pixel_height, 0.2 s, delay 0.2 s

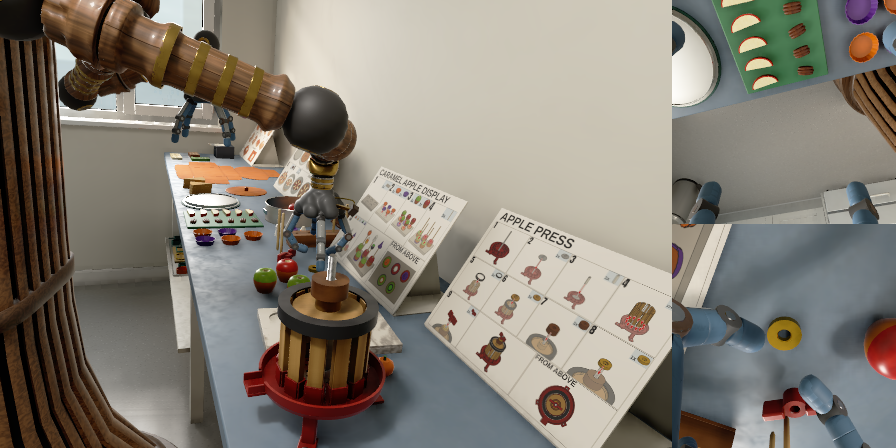R -14 429 1185, 0 100 0, -100 0 -10, 46, tips 0 -34 165, 145 0 158, 0 32 162, -145 0 159. L -408 193 1544, 0 100 0, 78 0 -63, 195, tips 0 110 179, 110 0 179, 0 -110 179, -110 0 179. Base. Camera 479, 3 28 96, 100 -9 0

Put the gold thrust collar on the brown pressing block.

R315256039500500500502t500500499i501500499m500502501r498500498 L204136286 B500500500
